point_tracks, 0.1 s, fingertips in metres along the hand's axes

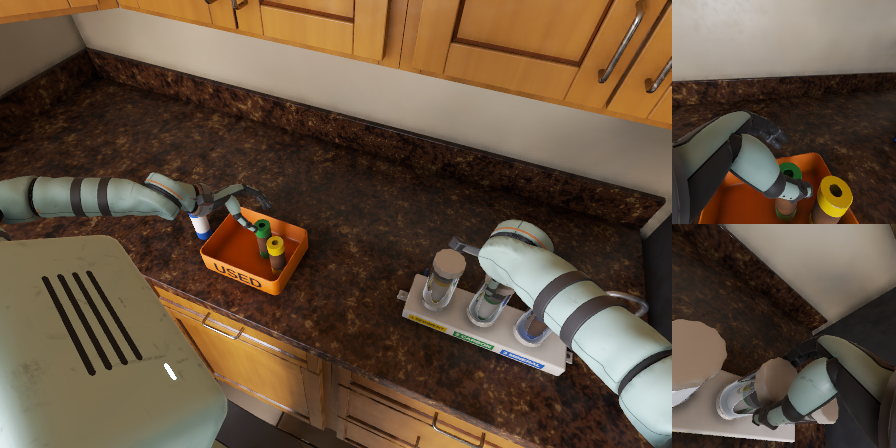R 297 98 703, -1 65 76, 73 -51 45, 64, tips 13 1 104, 18 77 105, 3 78 105. L -163 -18 844, 68 61 41, -27 73 -63, 56, tips 12 -4 104, 17 -73 105, 3 -74 105. Base. Camera 777, 1 -64 -77
0: (526.7, 235.5, 0.612)
1: (488.1, 291.5, 0.684)
2: (513.5, 264.5, 0.722)
3 thumb: (0.013, 0.001, 0.104)
4 index: (0.018, 0.077, 0.105)
5 middle: (0.003, 0.078, 0.105)
10: (213.8, 178.1, 0.794)
11: (251.8, 227.8, 0.820)
12: (265.7, 202.2, 0.867)
13 thumb: (0.012, -0.004, 0.104)
14 index: (0.017, -0.073, 0.105)
15 middle: (0.003, -0.074, 0.105)
base: (0.000, 0.000, 0.000)

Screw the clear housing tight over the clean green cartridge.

0: (527.5, 235.4, 0.611)
1: (499.6, 296.7, 0.677)
2: (503.3, 259.4, 0.728)
3 thumb: (0.013, 0.001, 0.105)
4 index: (0.018, 0.078, 0.105)
5 middle: (0.003, 0.077, 0.105)
10: (213.7, 178.0, 0.794)
11: (251.7, 227.6, 0.820)
12: (265.6, 202.2, 0.867)
13 thumb: (0.012, -0.005, 0.104)
